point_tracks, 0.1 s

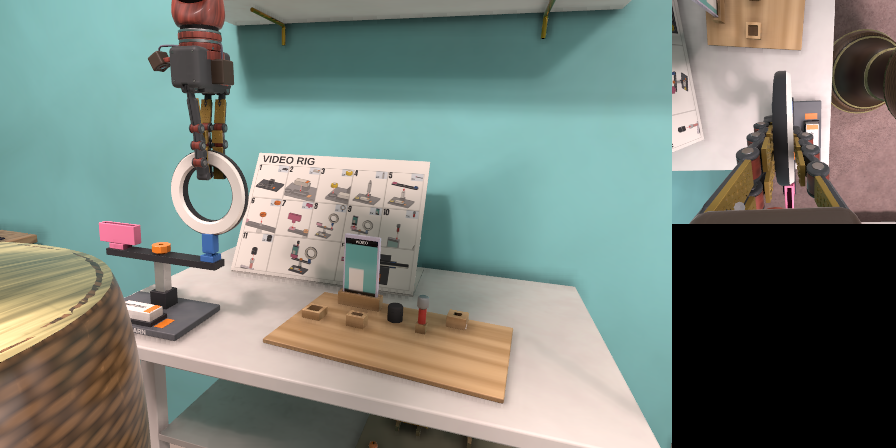R -207 -91 725, -1 97 24, -31 22 -92, 16. Camera 1142, 3 -98 -22
0: (202.1, 89.1, 0.697)
1: (213.0, 165.4, 0.742)
2: (200.1, 167.8, 0.709)

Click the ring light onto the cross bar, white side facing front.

0: (202.5, 96.4, 0.699)
1: (211.5, 172.4, 0.740)
2: (201.9, 174.4, 0.715)
